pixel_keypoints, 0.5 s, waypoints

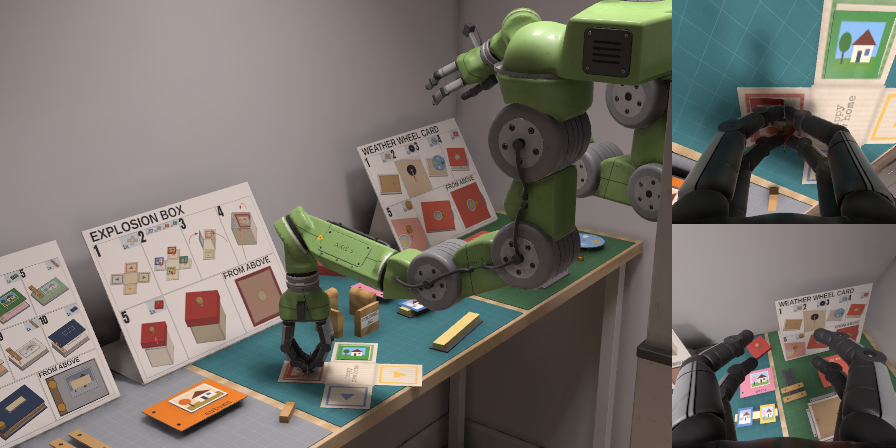R 243 -288 2089, -48 35 81, 80 -20 56, 66, tips 19 -41 146, 18 41 146, -18 41 146, -18 -41 147. L -50 255 1796, 6 95 31, 99 -3 -12, 0, tips 18 5 146, 18 -6 145, -18 -6 145, -18 6 146. Base. Camera 833, -1 -95 -32

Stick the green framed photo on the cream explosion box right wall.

R644260500595303499626296501t500499500i500500500m500500500r500500500 L465622502478710502467711502t501484491i500516492m499513494r501484492 B500500500
